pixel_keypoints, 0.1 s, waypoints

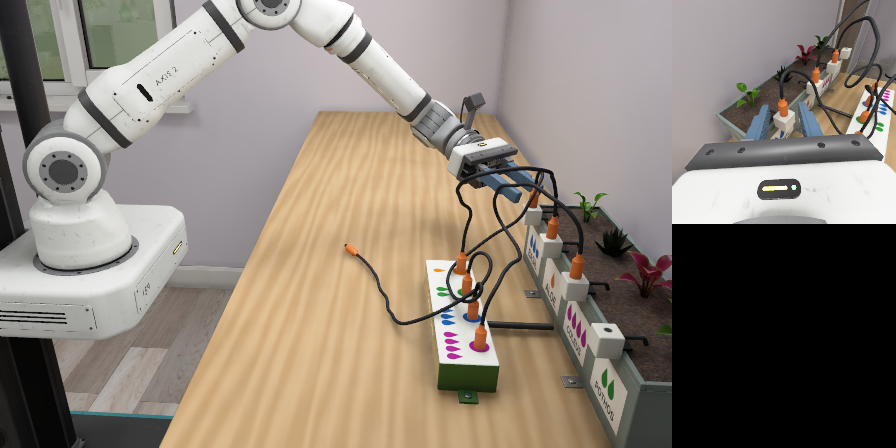R 298 -52 903, 53 58 -62, -83 23 -50, 40. Base. Camera 464, 0 -91 -41

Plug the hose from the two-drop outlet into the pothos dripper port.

R611360508667427526641437528 B500500500
